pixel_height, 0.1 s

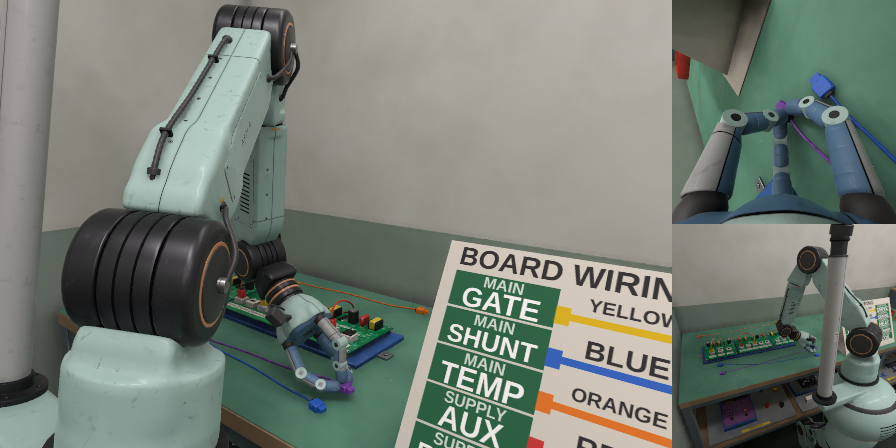R 12 372 673, 58 63 -53, -47 78 42, 5, tips 0 -4 140, 14 3 144, -13 2 144. Base. Camera 401, 0 19 98, 100 -1 0

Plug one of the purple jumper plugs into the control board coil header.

R340370044500500500522t500516488i463485468m537485467
